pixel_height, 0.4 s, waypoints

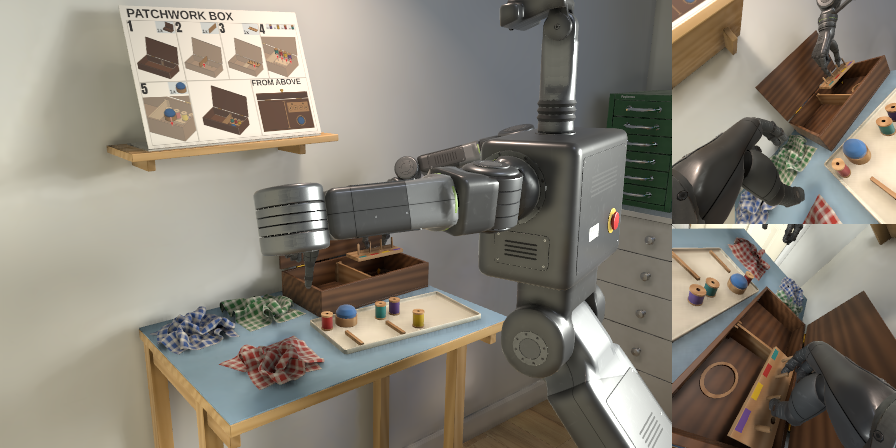R 103 486 1613, -7 99 11, -85 0 -52, 25, tips 15 20 124, 15 73 125, 6 45 63, -10 43 56, -22 41 51. L -74 432 1243, -6 94 33, 18 34 -92, 73, tips 15 -2 125, 24 -90 126, 6 -91 125, -10 -40 66, -21 -39 60. Base. Camera 604, 0 26 97, 100 2 0

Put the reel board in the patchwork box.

R372242115500492500485t500509499i501491499m500500501r500500500l500500500 L304268171500500500501t500500500i500500500m500500500r500500500l500500500
